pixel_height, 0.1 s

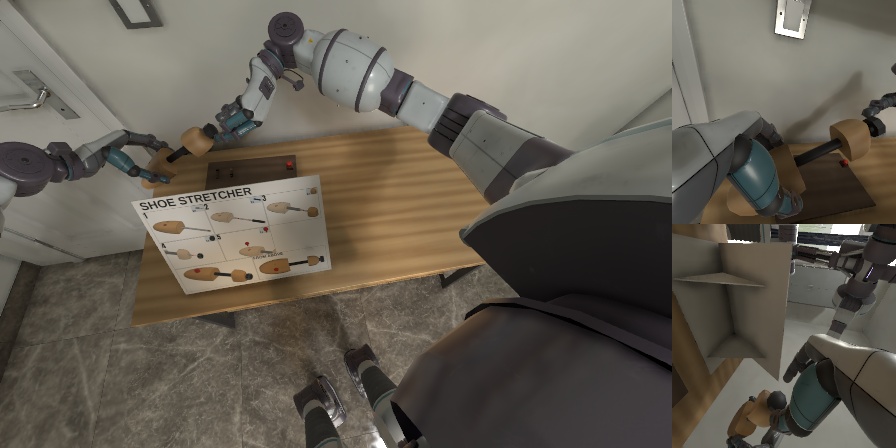R -275 446 494, -88 43 -19, 18 -6 -98, 32, tips 21 22 153, 22 94 155, 9 55 92. L -460 540 456, 63 76 13, 20 0 -98, 74, tips 23 -11 153, 30 -104 155, 5 -107 154. Base. Camera 749, 0 89 46, 100 0 0

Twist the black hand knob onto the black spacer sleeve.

R220126302554473509501t500500500i500500500m500500500 L162163211500500500485t504460492i499526496m501515498
